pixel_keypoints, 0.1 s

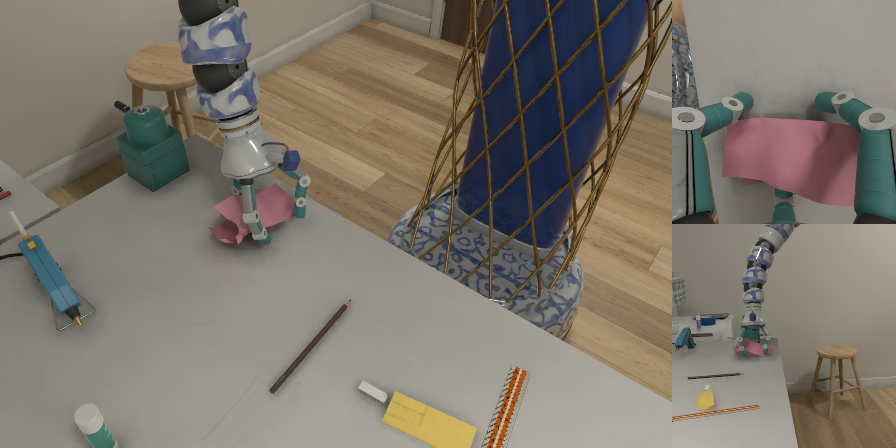R -97 -7 863, 23 83 51, -92 35 -15, 65, tips 0 -42 147, 36 21 147, -32 19 145. Camera 618, 1 -72 -69

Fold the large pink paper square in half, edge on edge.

R414391499468478500410511498t500500500i500500500m484509502
